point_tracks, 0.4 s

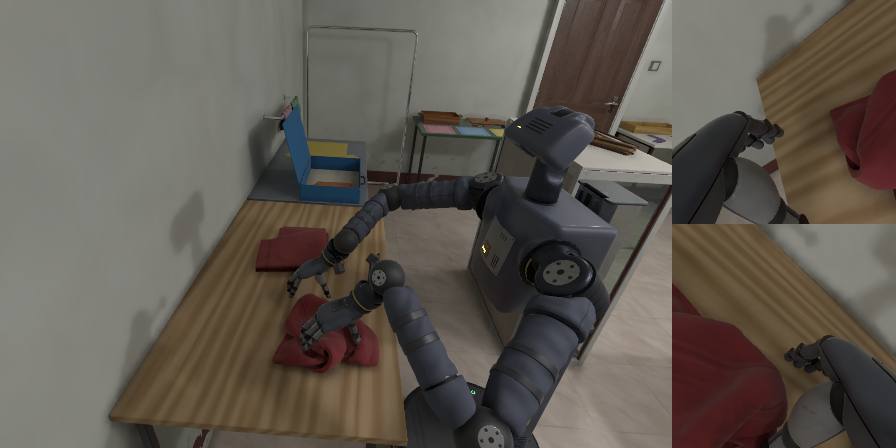R -83 223 1144, -4 87 50, -100 -4 -1, 96, tips 15 -12 123, 21 106 124, 4 106 125, -13 107 122, -28 104 102. L -9 265 835, -4 87 50, 100 4 1, 96, tips 15 12 123, 21 -106 124, 4 -106 125, -13 -107 122, -28 -104 102. Base. Camera 1607, 4 -87 -50
0: (309.0, 262.6, 1.084)
1: (327.0, 294.0, 1.145)
2: (290.5, 292.6, 1.143)
3: (0.015, -0.012, 0.123)
4: (0.021, 0.106, 0.124)
5: (0.004, 0.106, 0.125)
6: (-0.013, 0.107, 0.122)
7: (-0.028, 0.104, 0.102)
10: (333.2, 298.0, 0.775)
11: (356.2, 338.5, 0.836)
12: (306.2, 336.7, 0.834)
13: (0.015, 0.012, 0.123)
14: (0.021, -0.106, 0.124)
15: (0.004, -0.106, 0.125)
16: (-0.013, -0.107, 0.122)
17: (-0.028, -0.104, 0.102)
base: (0.000, 0.000, 0.000)

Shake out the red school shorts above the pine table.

0: (309.2, 266.4, 1.091)
1: (327.0, 297.5, 1.152)
2: (290.6, 295.9, 1.150)
10: (333.4, 298.0, 0.775)
11: (356.4, 338.5, 0.835)
12: (306.4, 336.7, 0.834)
